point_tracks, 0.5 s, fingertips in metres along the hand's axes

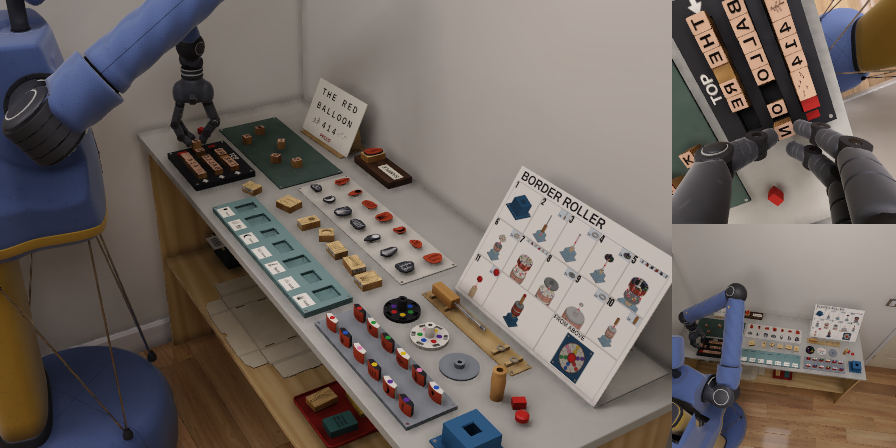R -393 -245 2362, -2 87 50, -100 1 -7, 13, tips 0 -19 176, 15 21 178, -15 14 176. Base. Camera 1065, 0 -85 -52
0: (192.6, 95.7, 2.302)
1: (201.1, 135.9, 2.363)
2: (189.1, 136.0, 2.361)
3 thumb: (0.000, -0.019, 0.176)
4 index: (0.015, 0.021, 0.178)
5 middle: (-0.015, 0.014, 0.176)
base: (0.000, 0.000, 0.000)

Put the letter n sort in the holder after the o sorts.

0: (194.1, 97.2, 2.304)
1: (199.8, 137.8, 2.362)
2: (192.6, 137.8, 2.360)
3 thumb: (0.000, -0.014, 0.174)
4 index: (0.015, 0.011, 0.174)
base: (0.000, 0.000, -0.001)
